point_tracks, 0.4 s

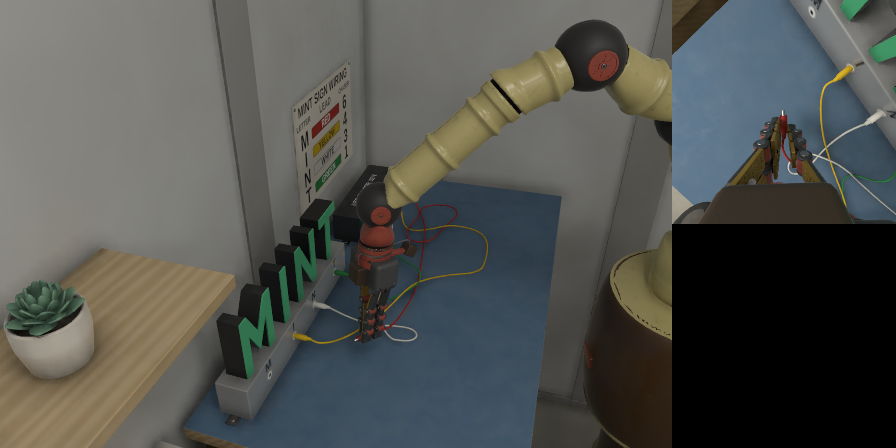R 65 209 1199, -4 87 49, -54 -43 73, 10. Base. Camera 909, -4 -85 -52
0: (371.7, 277.8, 1.140)
1: (371.8, 331.8, 1.188)
2: (363.1, 323.3, 1.210)
base: (0.000, 0.000, 0.000)

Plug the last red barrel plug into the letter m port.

0: (350.8, 292.8, 1.109)
1: (347.6, 345.5, 1.161)
2: (344.9, 338.5, 1.178)
